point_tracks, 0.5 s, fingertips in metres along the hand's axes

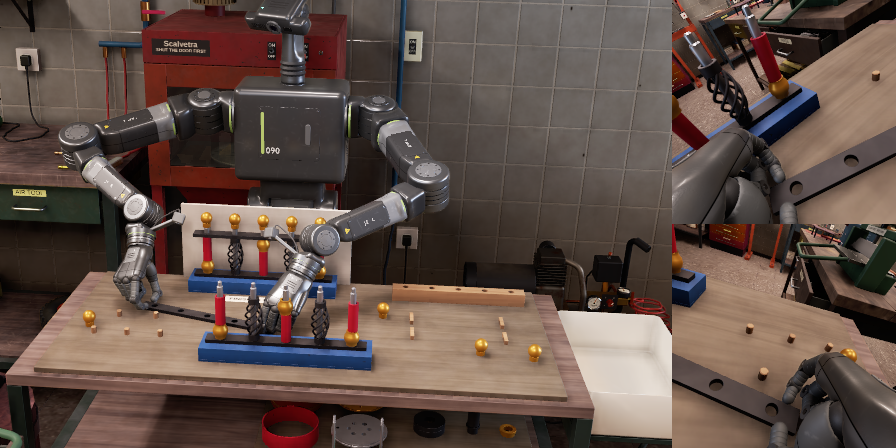R -413 185 1919, 26 95 20, -35 28 -89, 11, tips 18 28 107, 19 64 109, 6 45 63, -10 43 56, -22 42 51. L -146 226 1829, -31 86 41, 35 -29 89, 12, tips 16 -26 108, 18 -62 109, 6 -43 68, -10 -40 61, -21 -40 55. Base. Camera 1755, 3 -94 -35
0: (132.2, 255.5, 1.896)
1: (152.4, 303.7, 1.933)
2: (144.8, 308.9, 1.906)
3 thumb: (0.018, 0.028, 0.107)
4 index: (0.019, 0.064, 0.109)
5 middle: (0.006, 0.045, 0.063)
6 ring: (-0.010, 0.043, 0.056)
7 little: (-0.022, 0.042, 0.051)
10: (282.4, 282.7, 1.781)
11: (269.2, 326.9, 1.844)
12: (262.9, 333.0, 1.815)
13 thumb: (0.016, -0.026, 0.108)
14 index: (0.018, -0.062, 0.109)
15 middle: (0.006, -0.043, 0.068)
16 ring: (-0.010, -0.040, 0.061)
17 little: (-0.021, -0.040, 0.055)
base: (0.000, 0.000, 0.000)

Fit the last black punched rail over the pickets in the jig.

0: (131.6, 243.8, 1.882)
1: (150.6, 293.5, 1.915)
2: (145.7, 296.7, 1.898)
3 thumb: (0.016, 0.042, 0.099)
4 index: (0.021, 0.050, 0.101)
6 ring: (-0.010, 0.043, 0.055)
7 little: (-0.021, 0.041, 0.051)
10: (283.3, 270.4, 1.768)
11: (268.9, 316.4, 1.826)
12: (264.9, 320.1, 1.808)
13 thumb: (0.017, -0.034, 0.103)
14 index: (0.021, -0.049, 0.102)
15 middle: (0.006, -0.044, 0.065)
16 ring: (-0.010, -0.042, 0.058)
17 little: (-0.022, -0.041, 0.053)
base: (0.000, 0.000, 0.001)
